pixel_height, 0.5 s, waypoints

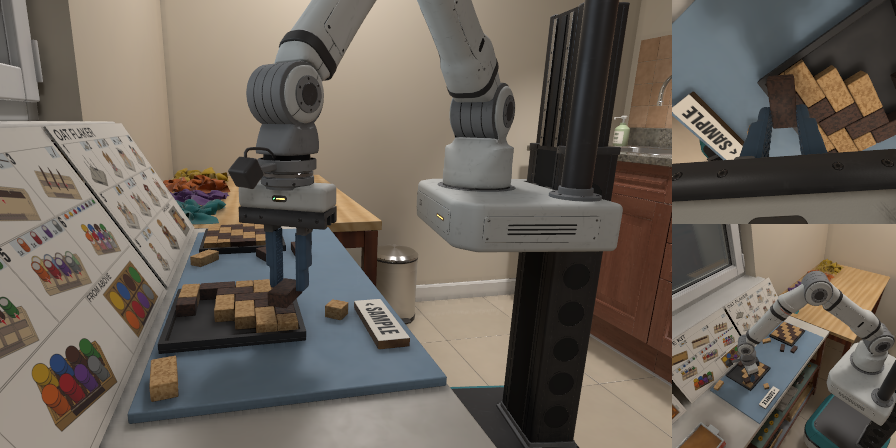R -57 196 523, 0 100 0, -95 0 31, 24. Camera 278, 0 23 97, 100 -1 0

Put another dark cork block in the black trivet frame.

R234275081500568501476
